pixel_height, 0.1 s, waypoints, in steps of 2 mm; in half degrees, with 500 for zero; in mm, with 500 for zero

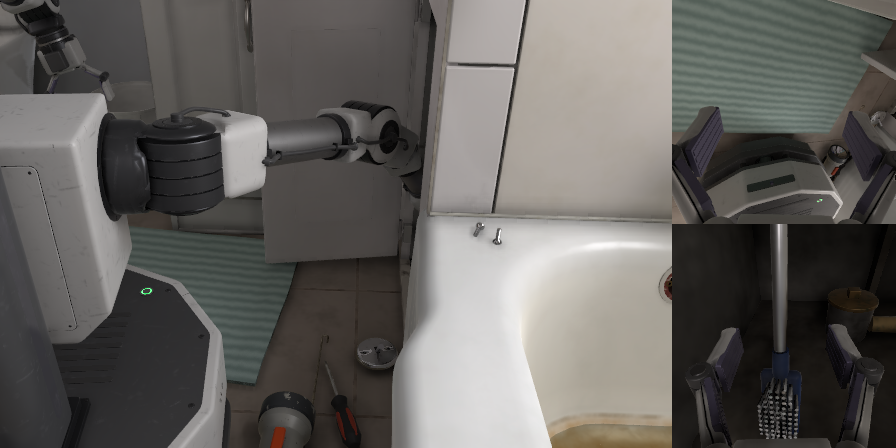R 428 696 1160, 99 8 8, 8 -1 -100, 70. L -509 529 1275, 29 96 -6, 96 -28 9, 96. Camera 896, 1 54 84, 100 -1 0

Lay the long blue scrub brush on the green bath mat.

R552208100500500500500 L086106184499501501500
